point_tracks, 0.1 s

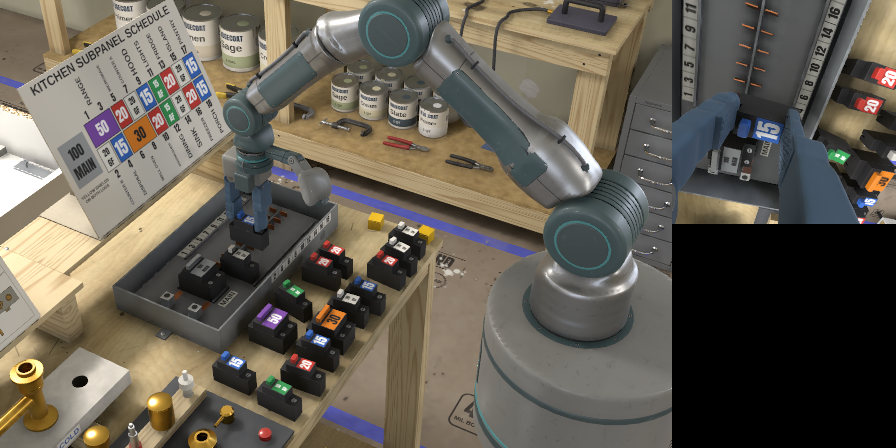R -148 -4 1746, 0 79 61, 87 31 -40, 45. Base. Camera 2065, 0 -79 -62
0: (254.1, 169.1, 1.672)
1: (243.6, 215.6, 1.759)
2: (271.9, 226.0, 1.733)
base: (0.000, 0.000, 0.000)

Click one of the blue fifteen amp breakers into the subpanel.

0: (253.8, 183.3, 1.689)
1: (245.5, 229.2, 1.774)
2: (269.2, 238.2, 1.752)
